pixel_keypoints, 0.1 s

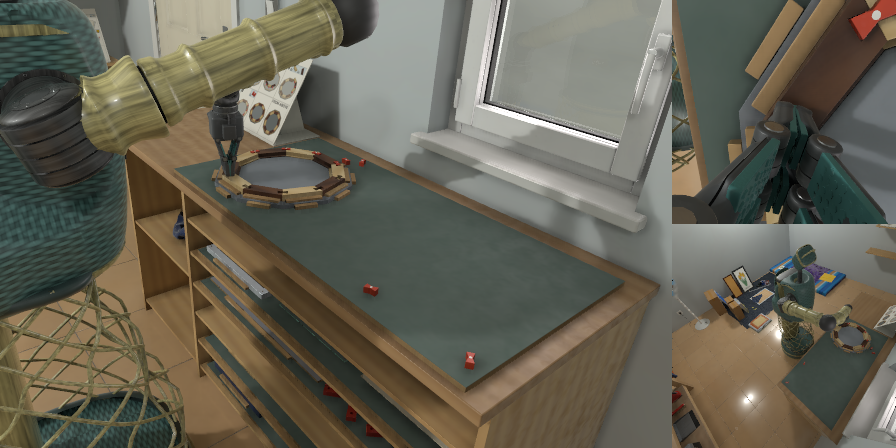R -287 -150 1469, -5 88 46, 93 -13 34, 0. Base. Camera 625, 5 -88 -46

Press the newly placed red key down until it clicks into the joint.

R390345497383411494401409500
